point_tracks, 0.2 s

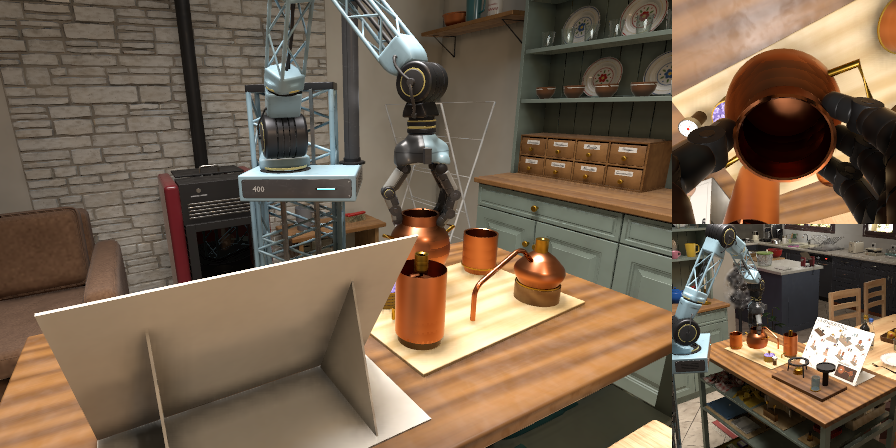R 186 -21 916, 4 96 28, 100 -5 1, 77, tips 0 -50 176, 30 40 178, 0 50 178, -30 39 178. Camera 436, -3 -96 -28
0: (419.9, 159.2, 0.883)
1: (397.3, 214.4, 0.916)
2: (440.7, 212.4, 0.917)
3: (0.000, -0.050, 0.176)
4: (0.030, 0.040, 0.178)
5: (0.000, 0.050, 0.178)
6: (-0.030, 0.039, 0.178)

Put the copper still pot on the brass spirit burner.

0: (394.7, 151.9, 0.861)
1: (375.3, 208.4, 0.895)
2: (413.1, 207.1, 0.895)
3: (0.000, -0.025, 0.171)
4: (0.030, 0.027, 0.176)
5: (0.000, 0.031, 0.176)
6: (-0.030, 0.027, 0.176)
